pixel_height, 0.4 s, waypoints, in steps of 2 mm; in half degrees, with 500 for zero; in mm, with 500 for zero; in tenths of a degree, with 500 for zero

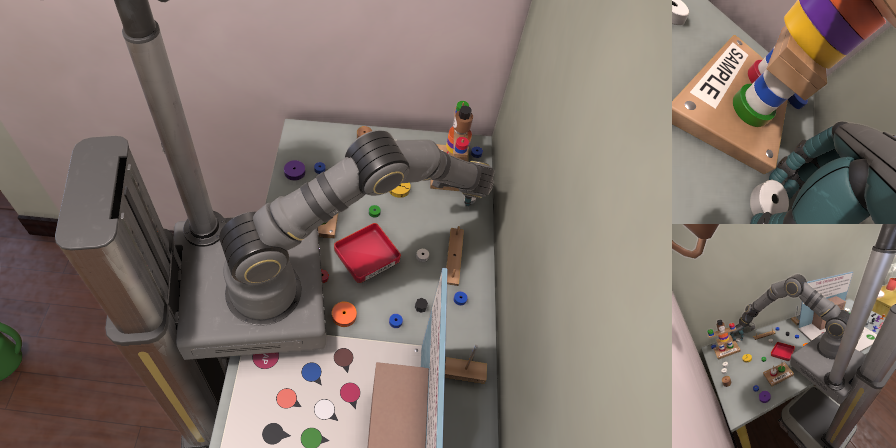R 311 1189 891, 0 100 0, 43 1 90, 24, tips 13 19 105, 18 57 105, 3 55 106. Base. Camera 1961, -1 83 56, 100 1 0

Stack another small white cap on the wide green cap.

R460193403500518500484t501509498i500498499m501499499 B501500500
